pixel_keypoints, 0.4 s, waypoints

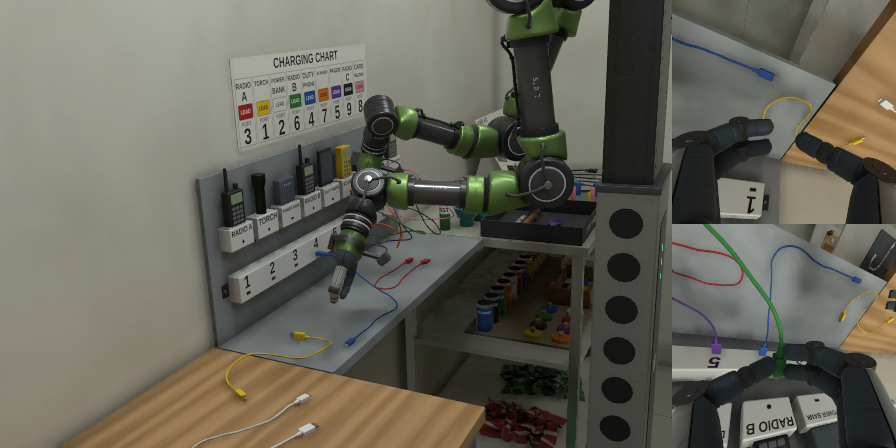R 50 -35 1672, -27 96 9, -11 6 -99, 5, tips 0 -16 127, 12 7 130, -12 6 131. L -2 154 1416, -25 92 29, -21 24 -95, 21, tips 0 20 129, 12 -18 131, -12 -19 131. Base. Camera 646, -6 -96 -27

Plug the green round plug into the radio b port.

R508415509495485508493485513t500509495i500492495m500491494 L513531500496616498501605502t500500500i500499500m500501500 B500499500
